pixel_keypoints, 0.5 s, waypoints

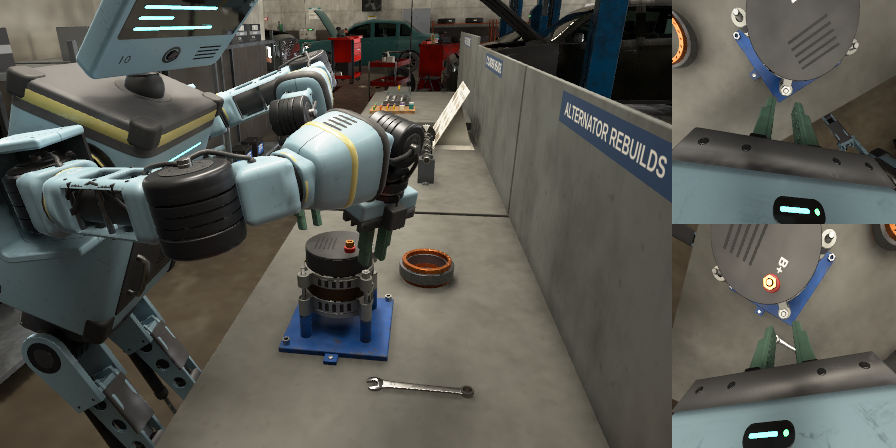R 61 52 820, -10 84 53, 82 -23 52, 24. L -53 -5 973, 15 97 21, -82 24 -52, 24. Base. Camera 1397, -2 -92 -38

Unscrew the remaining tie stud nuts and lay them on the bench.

R541459518521555517541544516 L466414495467508494485500495
